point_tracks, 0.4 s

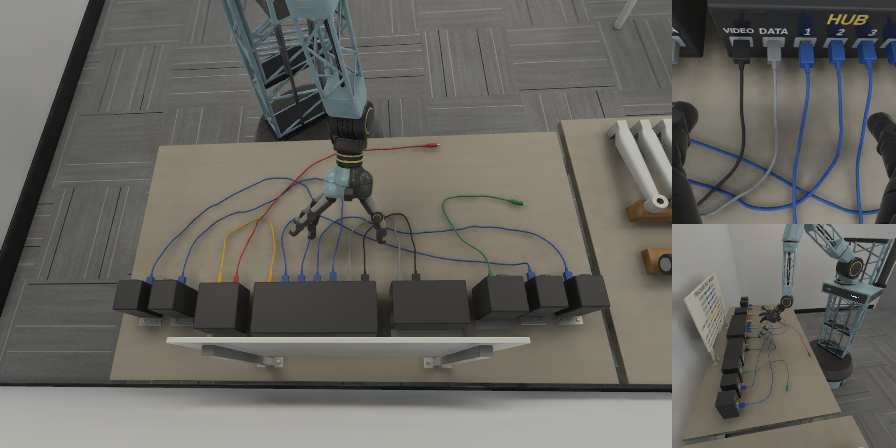R 25 24 943, -3 90 43, -100 -6 7, 149, tips 0 -87 176, 30 124 157, 0 85 178, -30 125 157. Base. Camera 976, -7 -38 -92
0: (347.3, 186.7, 0.892)
1: (379.5, 234.9, 0.938)
2: (311.2, 230.5, 0.949)
3: (0.000, -0.087, 0.176)
4: (0.030, 0.124, 0.157)
5: (0.000, 0.085, 0.178)
6: (-0.030, 0.125, 0.157)
base: (0.000, 0.000, 0.000)

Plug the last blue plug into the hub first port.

0: (334.3, 197.9, 0.878)
1: (359.8, 246.2, 0.929)
2: (302.6, 240.5, 0.935)
3: (0.000, -0.074, 0.176)
5: (0.000, 0.067, 0.178)
6: (-0.030, 0.126, 0.156)
